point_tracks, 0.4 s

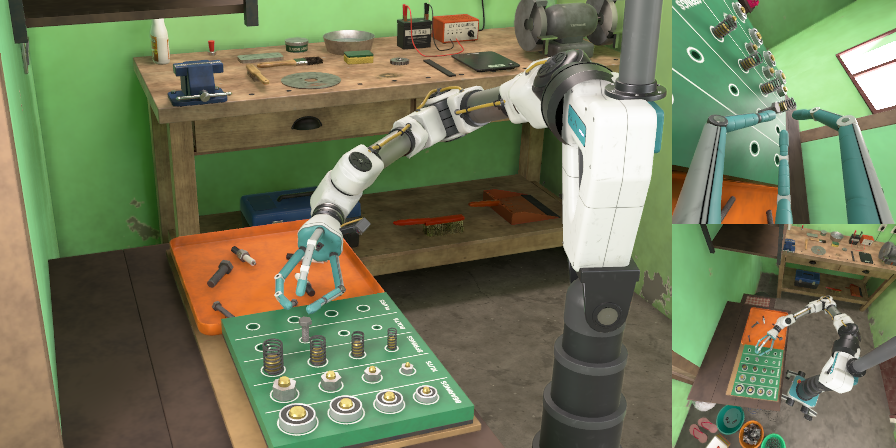R -59 125 1483, -20 60 -77, -81 -54 -21, 29, tips 0 -21 199, 19 10 199, -18 10 199. Base. Camera 825, -1 -91 -41
0: (314.9, 253.3, 1.576)
1: (311.4, 307.3, 1.488)
2: (286.7, 291.6, 1.478)
3: (0.000, -0.021, 0.199)
4: (0.019, 0.010, 0.199)
5: (-0.018, 0.010, 0.199)
base: (0.000, 0.000, 0.000)

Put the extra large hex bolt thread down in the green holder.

0: (293.2, 220.8, 1.601)
1: (289.5, 285.0, 1.546)
2: (267.2, 271.7, 1.523)
4: (0.019, 0.011, 0.199)
